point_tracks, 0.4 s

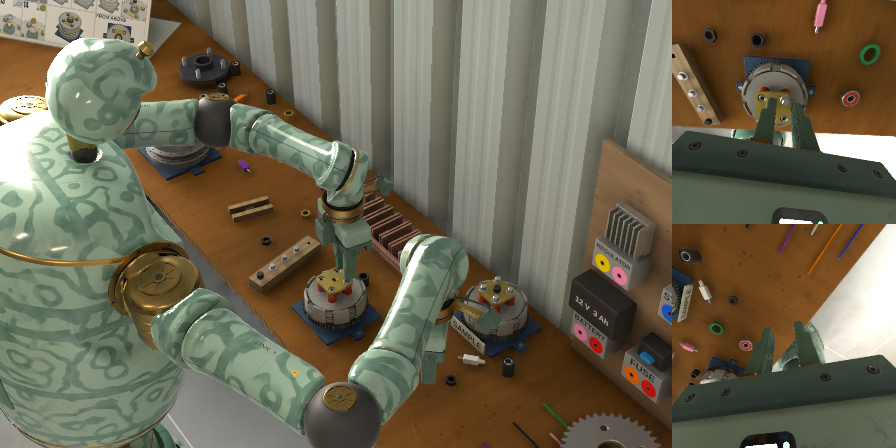R 139 212 1602, 3 76 65, -18 65 -74, 26. L 17 73 1828, 3 76 65, 42 58 -70, 20. Base. Camera 1363, -4 -76 -65
0: (431.4, 308.8, 1.524)
1: (430.9, 354.6, 1.619)
2: (427.3, 377.6, 1.585)
10: (342.9, 211.7, 1.751)
11: (350.0, 273.3, 1.815)
12: (339.9, 259.1, 1.842)
base: (0.000, 0.000, 0.000)

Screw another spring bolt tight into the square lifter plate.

0: (431.2, 308.7, 1.524)
1: (430.8, 354.4, 1.619)
2: (427.2, 377.5, 1.585)
10: (318.4, 180.5, 1.787)
11: (332.1, 239.2, 1.855)
12: (311.6, 231.0, 1.874)
